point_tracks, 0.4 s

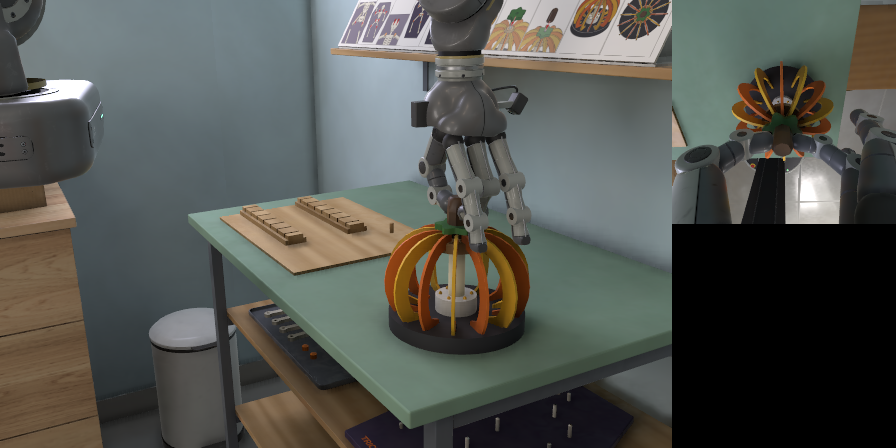R 160 -13 917, 4 96 28, 37 25 -89, 20, tips 0 -24 157, 30 95 176, 0 19 160, -30 95 176. Base. Camera 414, -3 -96 -29
0: (458.0, 121.7, 0.883)
1: (449.2, 209.6, 0.935)
2: (465.1, 216.8, 0.899)
3: (0.000, -0.024, 0.157)
4: (0.030, 0.095, 0.176)
5: (0.000, 0.019, 0.160)
6: (-0.030, 0.095, 0.176)
base: (0.000, 0.000, 0.000)

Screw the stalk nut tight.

0: (456.6, 122.5, 0.884)
1: (455.0, 211.1, 0.930)
2: (455.7, 216.2, 0.907)
3: (0.000, -0.009, 0.149)
4: (0.030, 0.094, 0.176)
5: (0.000, -0.006, 0.145)
6: (-0.030, 0.094, 0.176)
